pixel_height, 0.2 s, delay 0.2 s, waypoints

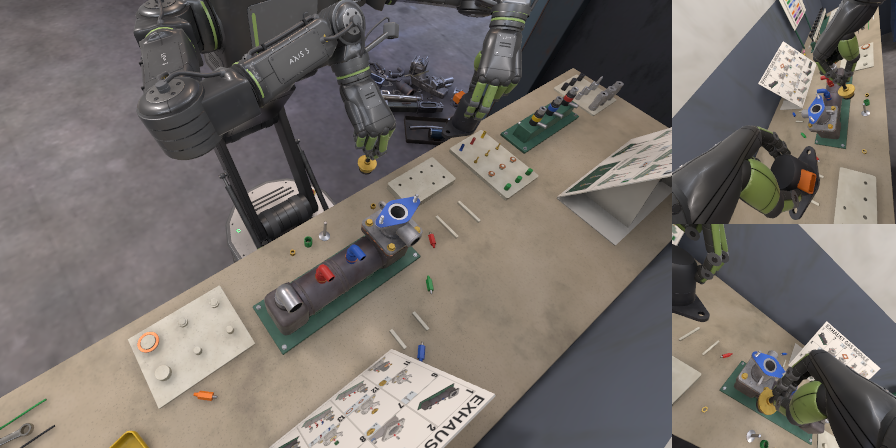R 101 527 506, 0 100 -1, 59 -1 -81, 0, tips 16 40 124, 23 50 125, 6 54 126, -10 42 60, -21 41 54. L 310 487 602, 1 100 0, 16 0 99, 45, tips 16 -15 124, 24 -75 125, 7 -75 125, -10 -43 56, -22 -42 51. Base. Camera 821, 5 85 53, 100 -6 0

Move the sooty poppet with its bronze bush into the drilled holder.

R356169204501500501500t500503499i500499499m501497498r500499501l500500500 L472103335500500500487t502473494i498513497m500513496r500500500l500500500 B501500500
